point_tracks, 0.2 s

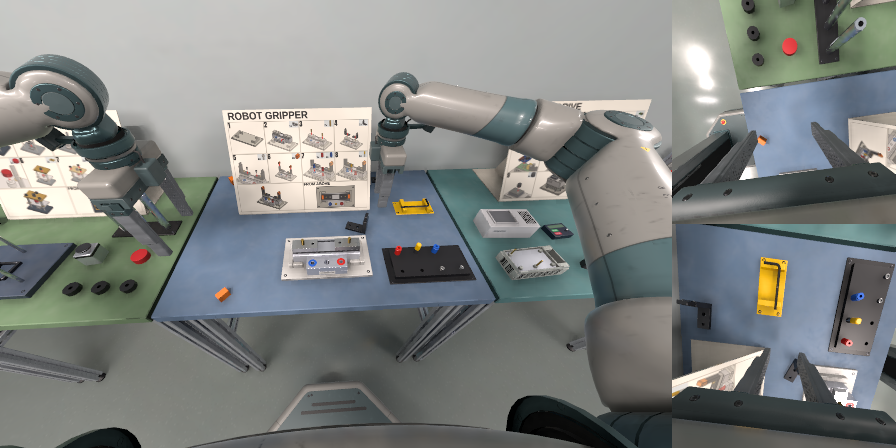R 127 -80 638, 0 68 73, 3 73 -68, 50. L -339 11 471, 0 68 74, -5 -74 67, 99. Base. Camera 513, 0 -67 -74
0: (386.6, 157.3, 0.550)
1: (377.7, 187.3, 0.661)
2: (381.8, 203.2, 0.614)
10: (136.8, 181.9, 0.383)
11: (185.1, 208.6, 0.511)
12: (160.6, 251.4, 0.431)
base: (0.000, 0.000, 0.000)

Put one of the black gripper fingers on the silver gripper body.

0: (384.1, 159.5, 0.545)
1: (374.1, 190.0, 0.654)
2: (381.2, 204.8, 0.611)
10: (137.0, 181.9, 0.383)
11: (185.1, 208.6, 0.511)
12: (160.6, 251.4, 0.431)
